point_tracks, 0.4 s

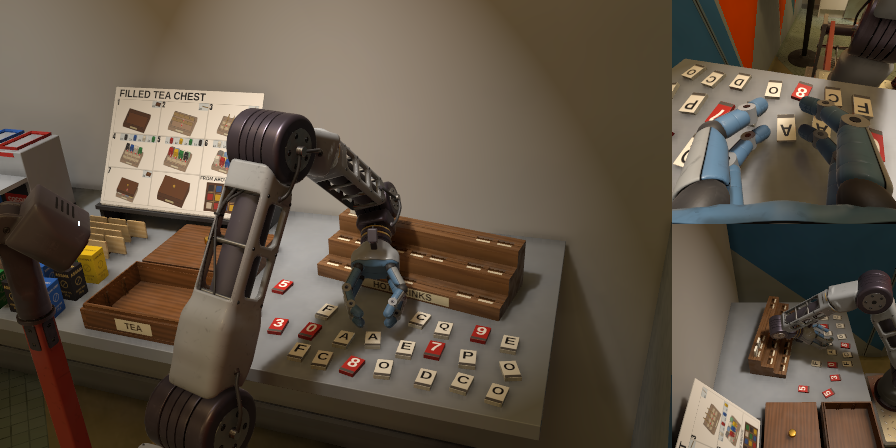R 69 165 1206, -5 83 -56, -99 1 11, 34, tips 18 -25 147, 18 25 147, -18 25 146, -18 -25 146. Base. Camera 1510, -6 -90 -44
0: (374.4, 257.6, 1.273)
1: (388.1, 314.6, 1.203)
2: (358.1, 314.4, 1.209)
3: (0.018, -0.025, 0.147)
4: (0.018, 0.025, 0.147)
5: (-0.018, 0.025, 0.146)
6: (-0.018, -0.025, 0.146)
base: (0.000, 0.000, 0.000)

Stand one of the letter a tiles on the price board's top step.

0: (373.7, 263.3, 1.278)
1: (387.9, 320.3, 1.208)
2: (357.8, 320.2, 1.213)
3: (0.018, -0.025, 0.146)
